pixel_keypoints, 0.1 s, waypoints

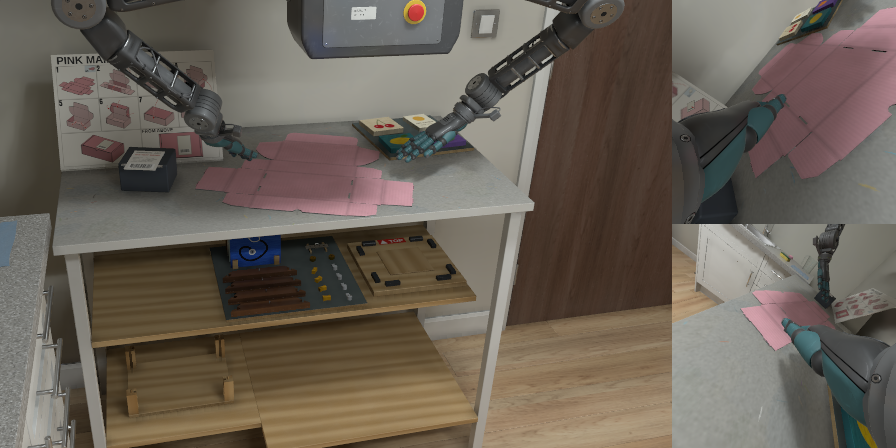R 266 -157 1997, -11 89 44, -94 4 -33, 28, tips 56 104 74, 26 141 100, 4 153 102, -18 145 97. L -257 -113 1837, -5 90 43, -29 40 -87, 28, tips 56 -104 74, 26 -141 100, 4 -153 102, -18 -145 97. Base. Camera 1732, 4 -88 -47

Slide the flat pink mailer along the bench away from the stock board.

R605363483606428484587429483t500500500i500503497m500501499r500500501 L378371512376445513382436510t500500500i500498497m500500500r500500500 B500500500
